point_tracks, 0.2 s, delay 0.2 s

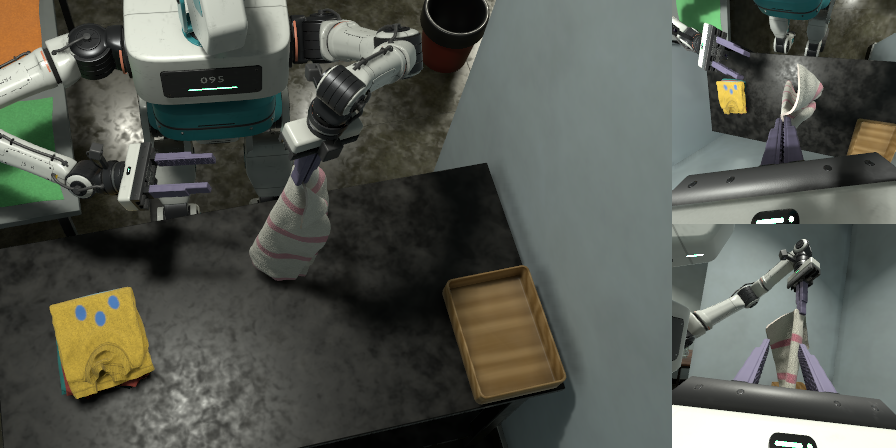R -250 -98 1682, 97 -4 -24, -7 90 -43, 53. L -63 -86 1558, -27 46 84, 85 -30 44, 3. Base. Camera 1882, 7 -43 -90
0: (147.8, 175.1, 1.711)
1: (207.6, 155.7, 1.698)
2: (202.3, 188.7, 1.667)
10: (317.0, 138.3, 1.456)
11: (305.2, 173.2, 1.563)
12: (294.2, 176.6, 1.553)
base: (0.000, 0.000, 0.000)

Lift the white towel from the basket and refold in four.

0: (147.6, 174.3, 1.708)
1: (207.5, 154.9, 1.695)
2: (202.2, 188.0, 1.663)
10: (317.1, 137.2, 1.453)
11: (304.9, 172.4, 1.559)
12: (294.8, 175.6, 1.550)
